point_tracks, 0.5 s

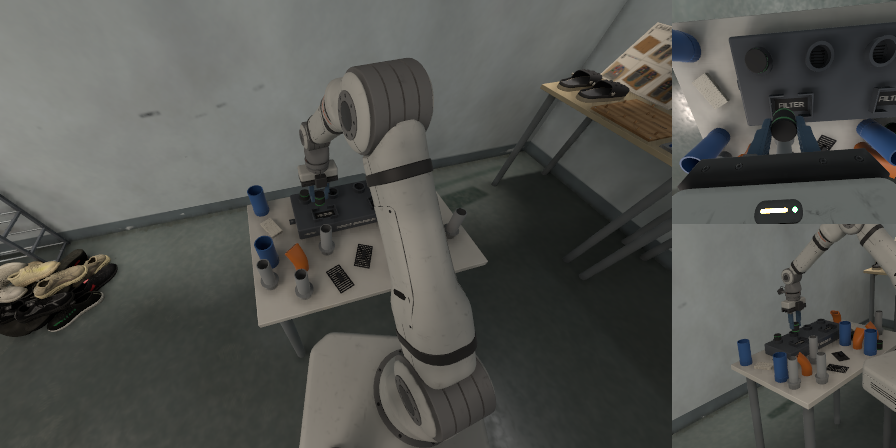R -54 -91 837, -1 62 78, 96 -22 18, 33. Base. Camera 753, 0 -62 -79
0: (316.5, 165.7, 0.743)
1: (310.4, 196.8, 0.832)
2: (326.3, 193.5, 0.842)
base: (0.000, 0.000, 0.000)

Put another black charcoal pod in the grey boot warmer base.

0: (331.1, 154.9, 0.834)
1: (325.3, 183.5, 0.925)
2: (337.2, 181.2, 0.932)
